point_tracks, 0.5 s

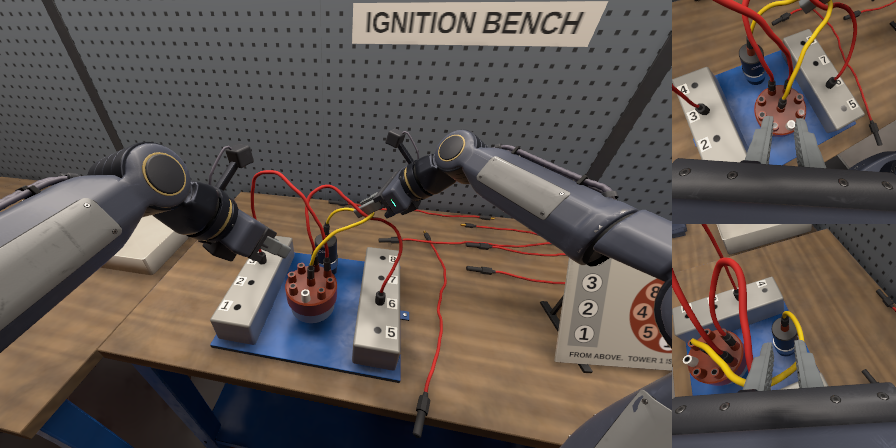R 60 -35 592, -63 31 71, 49 -55 68, 23. L -101 38 465, 44 36 83, 74 37 -55, 23. Base. Camera 1434, 0 -80 -60
0: (408.9, 183.9, 0.507)
1: (358.5, 212.1, 0.578)
2: (366.8, 202.0, 0.607)
10: (219.8, 219.1, 0.366)
11: (283.4, 251.0, 0.453)
12: (267.6, 240.4, 0.477)
base: (0.000, 0.000, 0.000)

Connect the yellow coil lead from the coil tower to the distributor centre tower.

0: (415.4, 176.7, 0.498)
1: (363.6, 206.3, 0.569)
2: (371.8, 196.2, 0.598)
10: (220.1, 218.9, 0.366)
11: (283.7, 250.8, 0.453)
12: (267.8, 240.2, 0.477)
